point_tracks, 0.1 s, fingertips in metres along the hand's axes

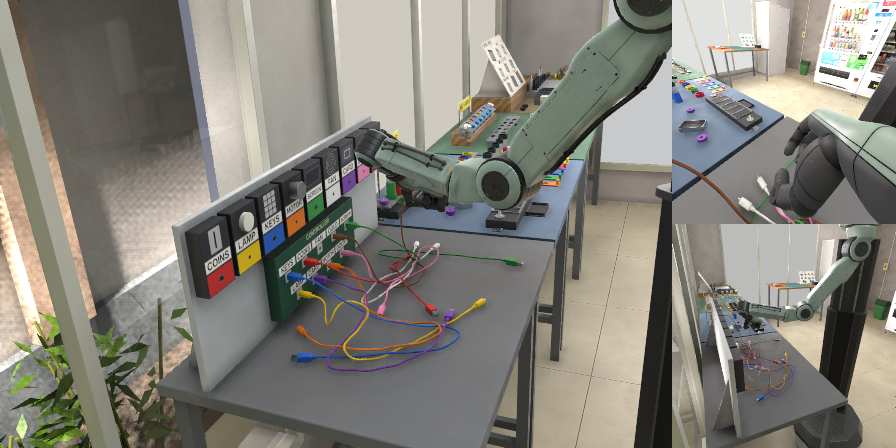R 233 -47 1588, 12 62 77, 99 -5 -11, 13, tips 22 34 129, 23 79 130, 8 53 90, -13 48 79. Base. Camera 1550, -8 -93 -36
0: (427.5, 171.7, 1.495)
1: (421.0, 204.7, 1.590)
2: (434.1, 204.0, 1.586)
3 thumb: (0.022, 0.034, 0.129)
4 index: (0.023, 0.079, 0.130)
5 middle: (0.008, 0.053, 0.090)
6 ring: (-0.013, 0.048, 0.079)
base: (0.000, 0.000, 0.000)

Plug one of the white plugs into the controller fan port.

0: (432.0, 175.4, 1.516)
1: (426.8, 207.3, 1.612)
2: (440.0, 207.1, 1.606)
5 middle: (0.008, 0.053, 0.089)
6 ring: (-0.014, 0.048, 0.080)
